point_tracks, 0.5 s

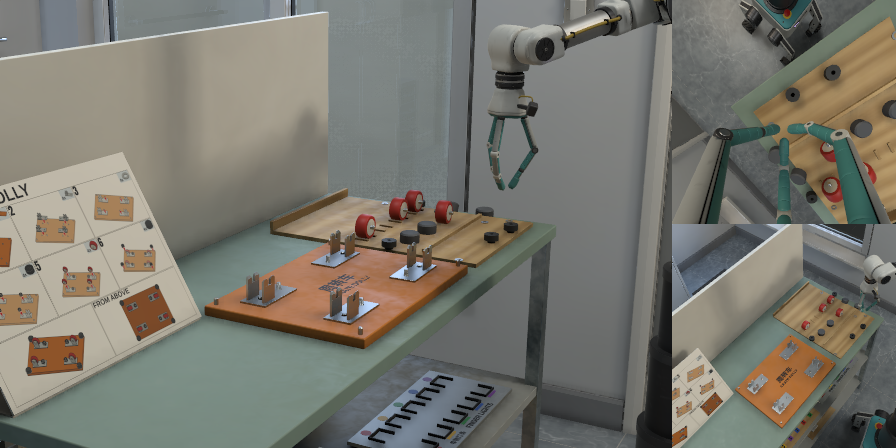R 356 -86 2267, -1 96 27, -100 -2 6, 14, tips 0 -14 200, 11 6 200, -11 7 199. Base. Camera 636, 0 -96 -27
0: (506.5, 126.1, 2.235)
1: (511.8, 182.4, 2.266)
2: (495.7, 182.1, 2.268)
3: (0.000, -0.014, 0.200)
4: (0.011, 0.006, 0.200)
5: (-0.011, 0.007, 0.199)
base: (0.000, 0.000, 0.000)

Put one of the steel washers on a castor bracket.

0: (511.2, 151.4, 2.279)
1: (516.4, 206.1, 2.312)
2: (500.5, 206.1, 2.312)
3: (0.000, -0.014, 0.199)
4: (0.012, 0.007, 0.200)
5: (-0.012, 0.007, 0.199)
